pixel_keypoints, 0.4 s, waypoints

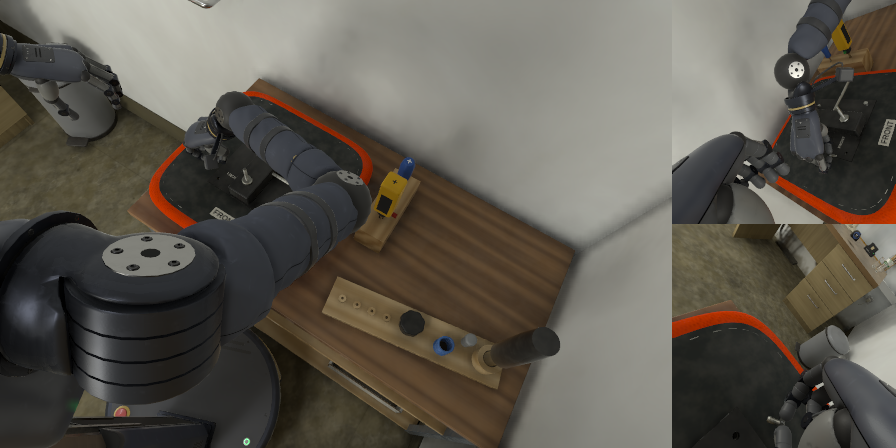R -288 -148 948, 2 37 93, -97 -23 11, 0, tips 17 35 106, 19 55 108, 7 45 65, -10 42 57, -22 41 52. L -438 -211 737, 4 39 92, -93 35 -11, 61, tips 15 -9 125, 21 -85 126, 4 -85 125, -12 -86 122, -27 -88 109. Base. Camera 902, 6 -43 -90

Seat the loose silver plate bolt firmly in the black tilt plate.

R355366491383410491376406495t501504499i500497498m500500500r500500500l500500500 L213249500t500500500i500499500m500500500r500500500l500500500 B500500500
